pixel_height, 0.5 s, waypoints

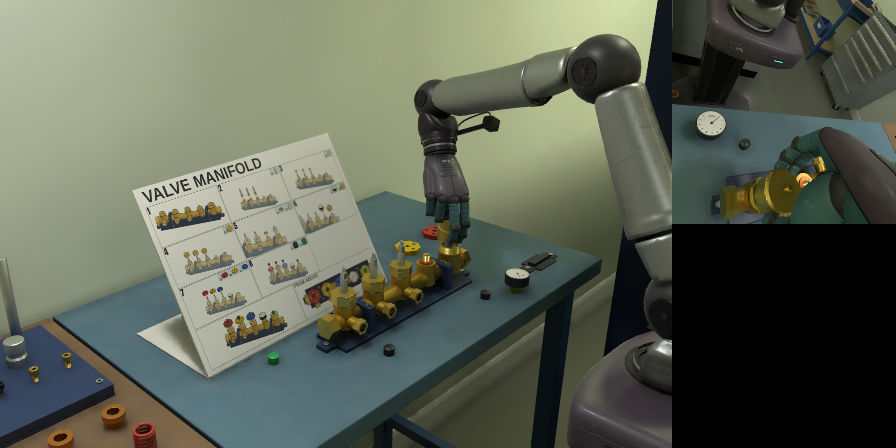R 204 523 1225, -1 99 11, 13 11 -99, 42, tips 14 16 124, 24 73 125, 6 73 125, -10 43 56, -22 42 51. Base. Camera 632, 0 38 92, 100 1 0

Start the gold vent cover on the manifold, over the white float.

R450234099500500500485t501509499i499496499m500494498r500499500l501500500
